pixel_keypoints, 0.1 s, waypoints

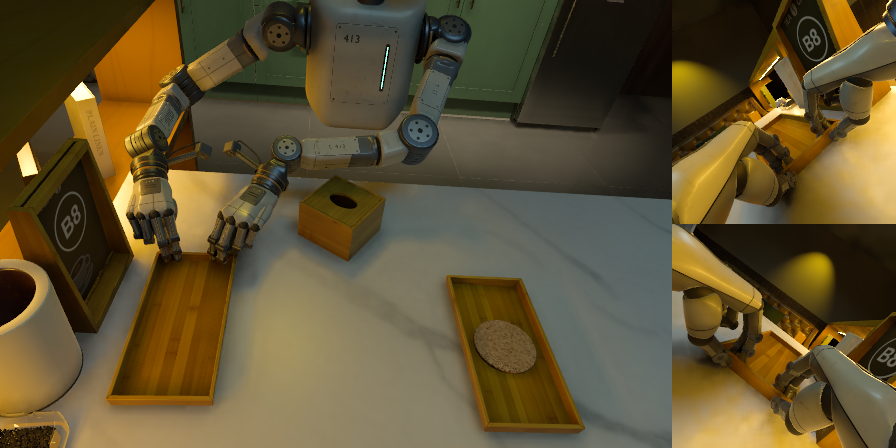R -293 52 836, 12 97 21, 27 17 -95, 0, tips 18 39 122, 25 56 126, 7 52 124, -10 43 56, -22 42 51. L -204 55 845, -36 90 24, 25 -15 96, 0, tips 18 -41 123, 23 -61 125, 6 -53 124, -10 -43 56, -22 -42 51. Camera 628, 9 -75 -65

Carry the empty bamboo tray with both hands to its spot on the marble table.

R323442499337540496336543502t500498500i500501500m500501500r500499500l501499501 L407453500388543497385546503t500502500i500499500m500499500r500501500l501501500
